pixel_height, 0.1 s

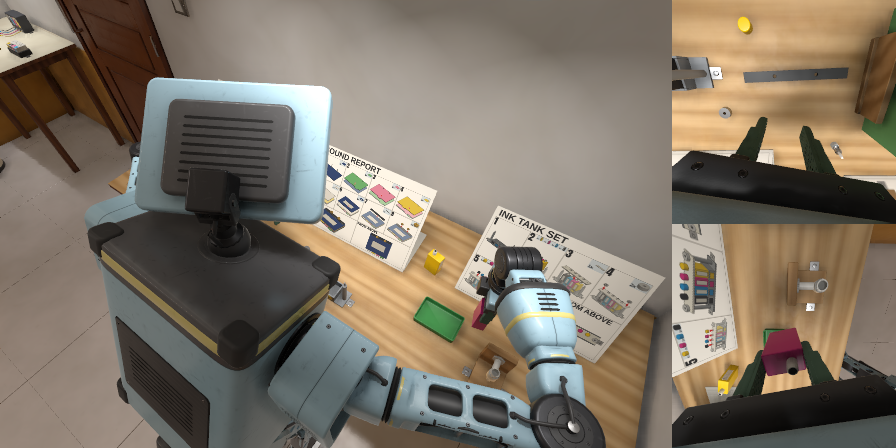R 369 825 399, 2 100 0, -36 0 -93, 47. L -222 924 791, 1 100 -1, -66 1 75, 46. Base. Camera 1037, 0 77 63, 100 1 0

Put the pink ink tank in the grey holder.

R459299212499456502483 L271216113 B500500500
